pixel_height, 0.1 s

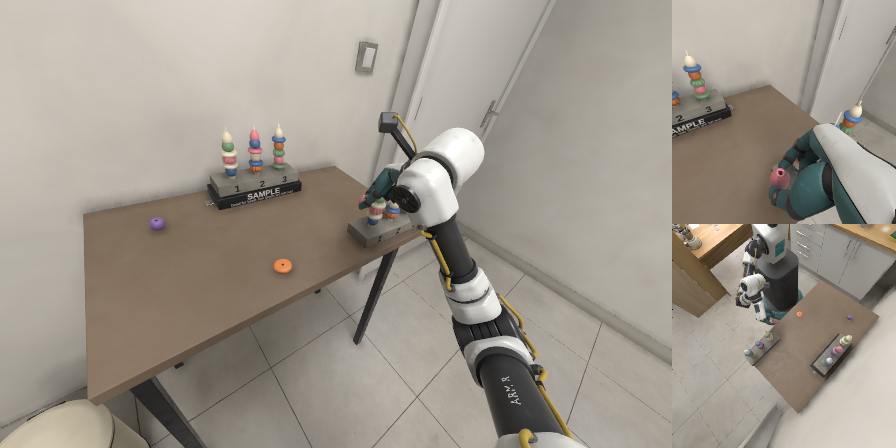R 107 277 469, -48 86 15, 30 0 95, 11, tips 15 29 124, 16 65 125, 7 44 63, -10 41 57, -22 41 51. Base. Head -32 24. Camera 431, 9 60 80, 99 -14 0

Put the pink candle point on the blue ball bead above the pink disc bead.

R384184191501506500489t501512497i501489497m500500500r500502499l500501499 B500500500 E500500
